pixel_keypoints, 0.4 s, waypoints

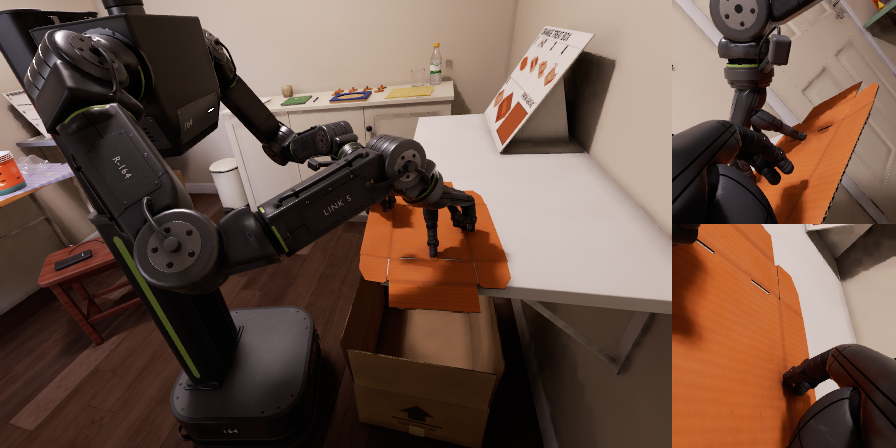R 201 25 561, 32 89 32, 75 -44 49, 81, tips 13 -11 103, 19 89 104, 4 89 105, -9 34 55, -18 32 50. L 87 -35 658, 34 94 10, -42 6 90, 55, tips 15 -4 105, 20 -72 106, 5 -72 105, -8 -34 56, -17 -33 50. Base. Camera 1169, -13 -84 -52

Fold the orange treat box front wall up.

R598433510596546514627509507t510507502i502499500m503503500r500500501l501500500 L552362446559454445577450459t495495500m500500500r500500499l500500500
